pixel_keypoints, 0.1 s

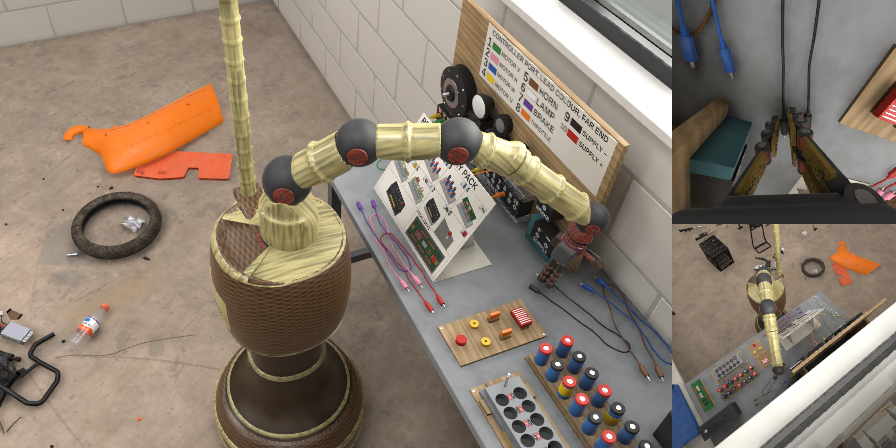R 597 151 1873, -13 60 79, -71 50 -50, 12. Base. Camera 1483, 1 -69 -72

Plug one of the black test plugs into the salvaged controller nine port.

R728528480714561480708567483 B500500500
